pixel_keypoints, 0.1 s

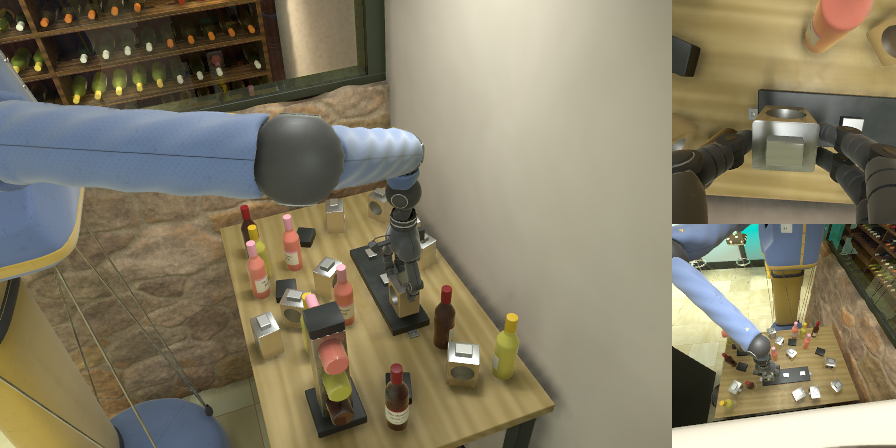R 164 141 1242, 8 79 60, -31 -56 77, 62, tips 0 -42 177, 15 42 178, -15 43 178. Base. Camera 1010, -8 -79 -61

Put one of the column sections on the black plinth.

R566531502572601507560575497t500522495i500481497m500482497 B500500500
